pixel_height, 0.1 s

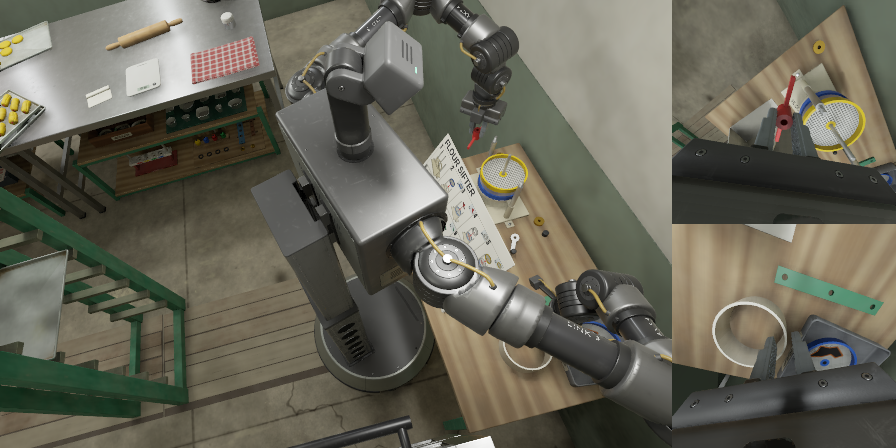R 375 1058 238, 0 100 0, 73 0 69, 22. L 281 936 788, 0 100 0, 82 0 -58, 21. Base. Camera 1154, -13 87 47, 99 15 0

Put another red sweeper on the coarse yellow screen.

R545325096 L487129250500460500479 B500500500
